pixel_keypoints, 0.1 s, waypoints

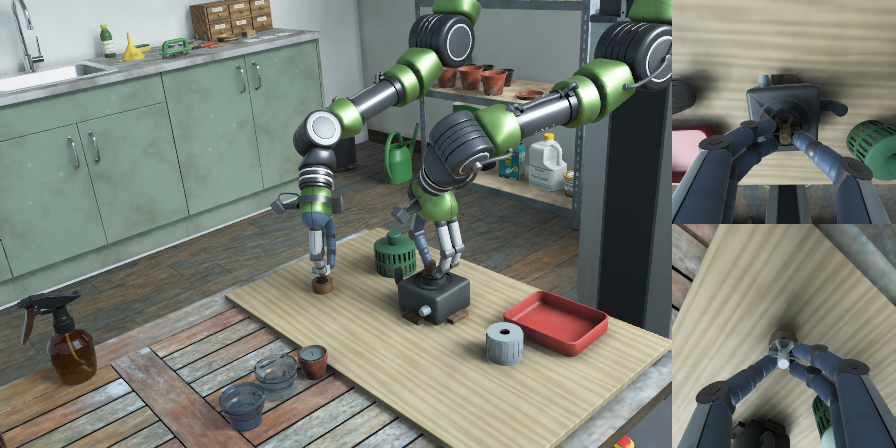R -23 73 1224, 10 91 40, 15 -41 90, 14, tips 0 -16 145, 12 18 147, -12 12 147. L 167 66 1118, 10 91 40, -54 -29 79, 16, tips 0 18 146, 12 -17 147, -12 -13 147. Camera 1381, -10 -91 -40

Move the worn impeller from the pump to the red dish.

R479468499485562504487554495t500509496i500491497m500492497 L595458499594554494602559505t500494498i500504498m500504499
